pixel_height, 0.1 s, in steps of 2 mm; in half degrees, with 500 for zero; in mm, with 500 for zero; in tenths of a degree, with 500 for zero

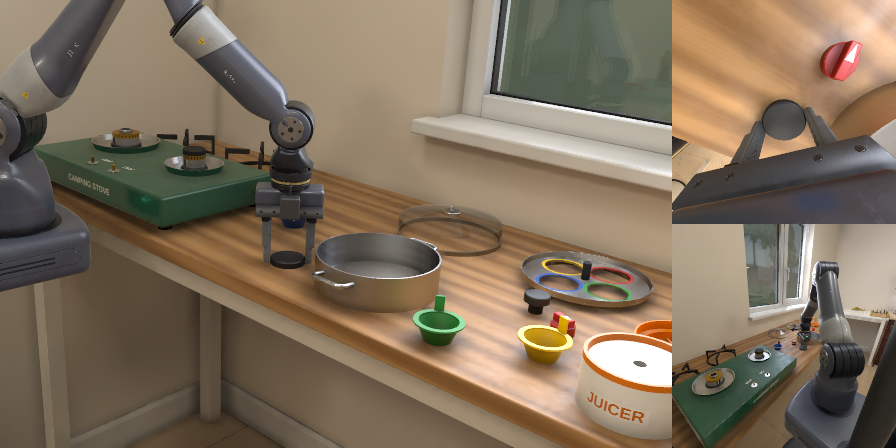R -55 486 1233, 0 100 0, 100 0 6, 59. Base. Camera 1350, 2 33 94, 100 -5 0

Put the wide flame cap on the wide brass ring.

R287247438500500500488
